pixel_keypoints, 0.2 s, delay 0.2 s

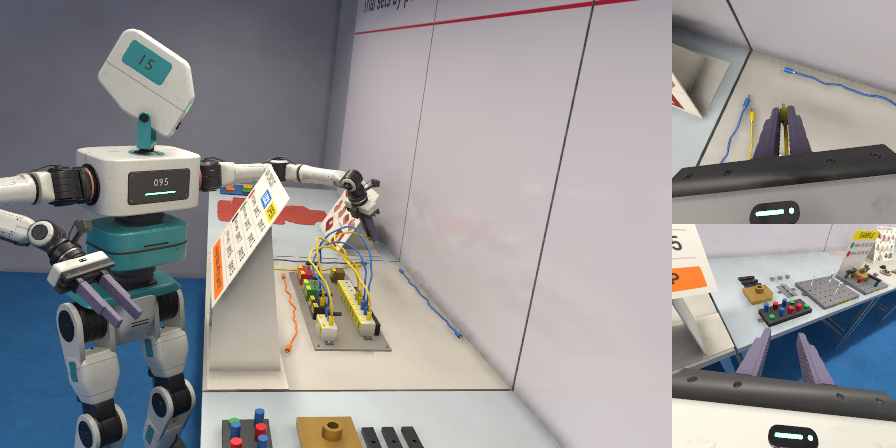R -435 191 1238, 74 63 -23, -43 18 -88, 44. L 136 49 2218, 31 77 55, 63 26 -73, 13. Base. Camera 752, 11 -96 -25

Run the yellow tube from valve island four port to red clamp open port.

R253579500302628500279643500 L519479491525525484523522481 B500500500
